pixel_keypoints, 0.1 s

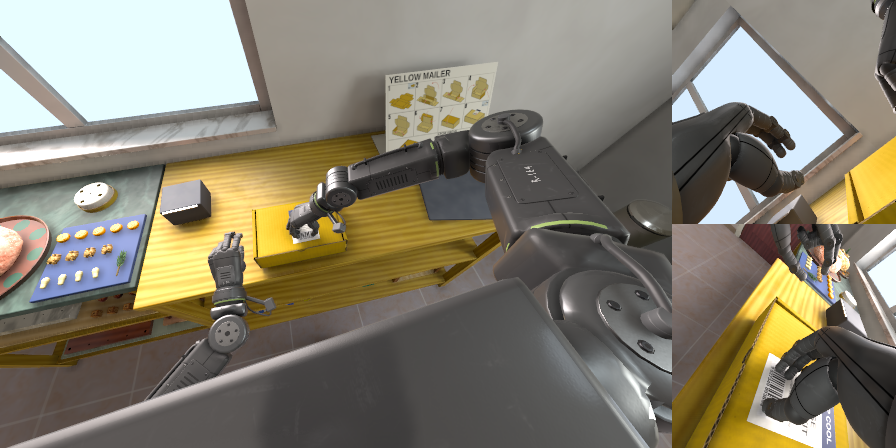R -86 27 628, 0 53 85, -100 4 -3, 30, tips 12 18 105, 18 61 105, 4 60 105, -11 61 102, -23 63 92. L -237 47 547, -19 -48 85, 7 86 50, 22, tips 12 -22 105, 20 -56 105, 5 -57 105, -8 -34 55, -18 -33 50. Base. Head -17 58. Camera 632, 0 -53 -85

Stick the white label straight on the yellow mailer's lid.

R466467456485507463458508462t502484500i499516500m501517500r500513500l500512500 L386577492401542503393510483t500514500i500486500m500486500r500500500l500500500 B500500500 E499499
